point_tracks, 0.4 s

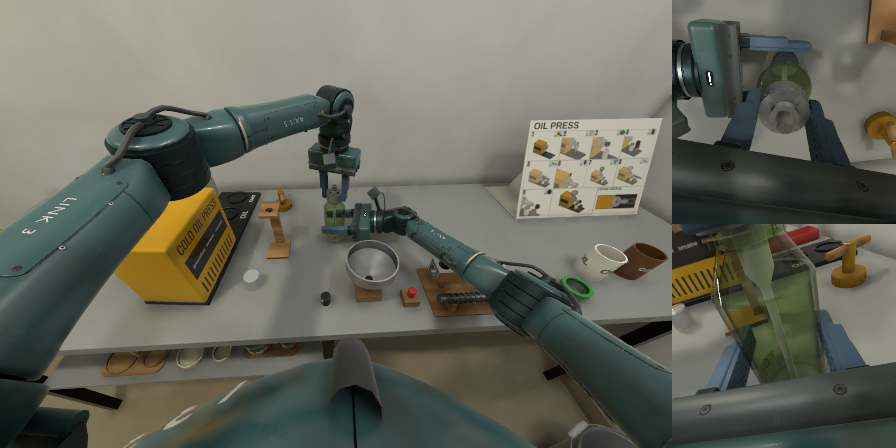R -21 -6 643, -97 0 24, 18 -67 72, 57. L -4 -77 575, 0 74 67, -95 -22 24, 41. Base. Head 3 43. Camera 492, 0 -74 -68
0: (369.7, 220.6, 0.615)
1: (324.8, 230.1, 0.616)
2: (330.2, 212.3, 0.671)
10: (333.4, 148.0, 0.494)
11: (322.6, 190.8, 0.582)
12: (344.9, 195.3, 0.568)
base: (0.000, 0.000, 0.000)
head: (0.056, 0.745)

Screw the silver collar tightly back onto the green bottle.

0: (369.7, 223.1, 0.620)
1: (325.7, 231.7, 0.625)
2: (330.2, 216.1, 0.674)
10: (333.4, 147.6, 0.495)
11: (320.5, 190.0, 0.585)
12: (347.1, 195.6, 0.567)
